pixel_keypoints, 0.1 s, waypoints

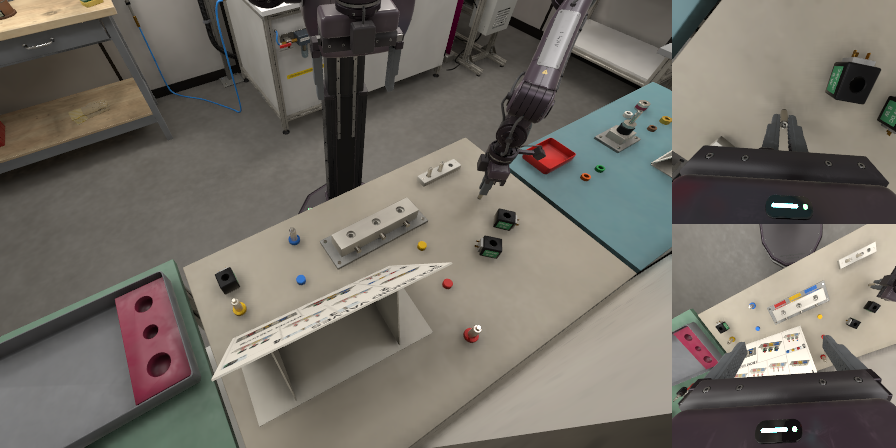R 33 -235 562, 2 58 81, 98 -16 9, 110. L 431 -103 958, 2 58 81, -23 79 -56, 11. Base. Camera 1620, -2 -58 -81

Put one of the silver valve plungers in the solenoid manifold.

R514192524 L664394486648446491648438485 B500500500
